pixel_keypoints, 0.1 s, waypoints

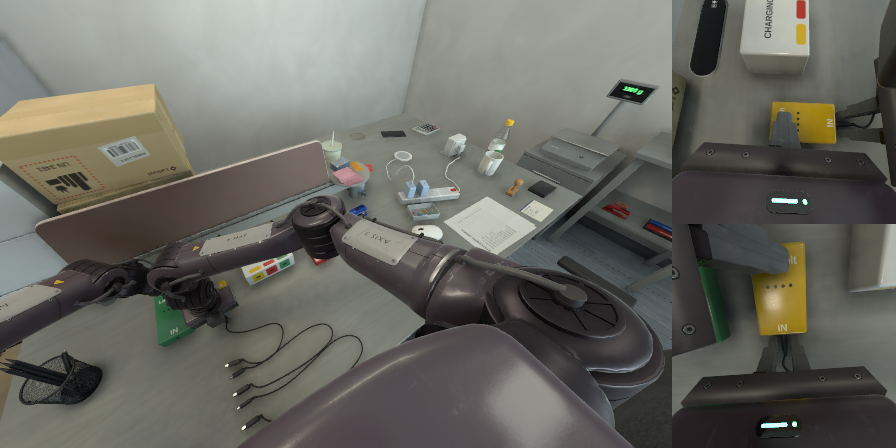R -317 261 633, -8 58 81, 84 -40 37, 18. L -370 189 673, 49 31 81, 51 66 -56, 0. Base. Camera 665, 0 -68 -73

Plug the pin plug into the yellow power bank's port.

R372618502383640504393631499 L335588507378598506377591506 B500499500
